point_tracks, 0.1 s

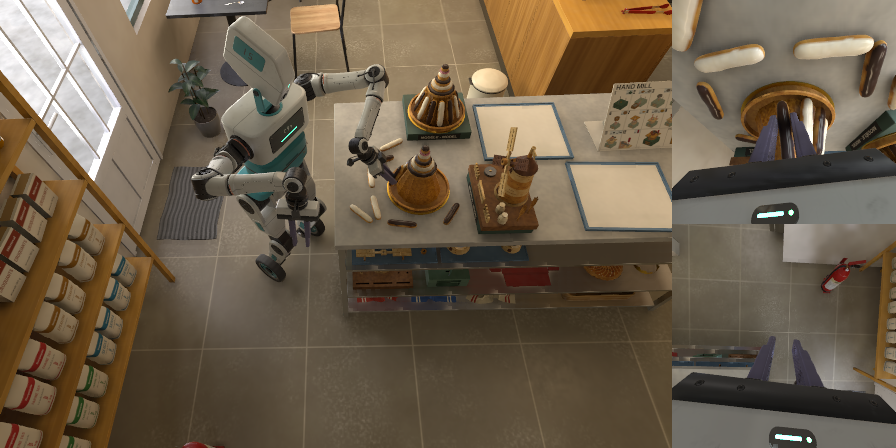R -116 60 1447, 2 73 68, -99 -7 9, 32. L 241 -193 1848, 60 42 68, -10 -81 58, 24. Base. Camera 1565, -4 -53 -85
0: (297.8, 214.1, 1.365)
1: (308.1, 241.3, 1.445)
2: (292.9, 240.3, 1.450)
10: (376.5, 163.4, 1.766)
11: (390.6, 173.9, 1.861)
12: (392.4, 181.7, 1.835)
base: (0.000, 0.000, 0.000)

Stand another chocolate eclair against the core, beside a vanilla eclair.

0: (297.8, 214.2, 1.365)
1: (308.1, 241.5, 1.445)
2: (292.9, 240.4, 1.450)
10: (377.7, 164.5, 1.772)
11: (391.8, 175.3, 1.866)
12: (393.5, 182.4, 1.842)
